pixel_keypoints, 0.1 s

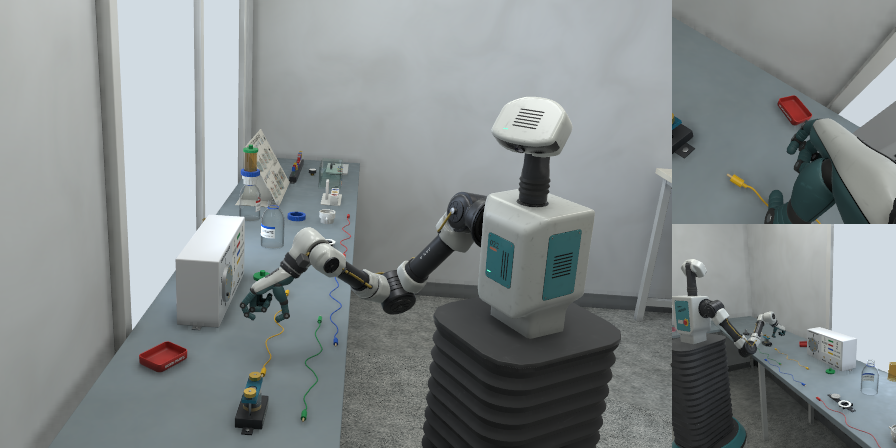R -177 242 1687, -6 100 8, -100 -5 -6, 31, tips 16 14 111, 16 77 109, 6 43 74, -10 40 66, -22 39 60. Base. Camera 896, 5 -95 -32

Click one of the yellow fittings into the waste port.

R429590506433662502418661505t501511496i501491499m500500500r500500500l500500500
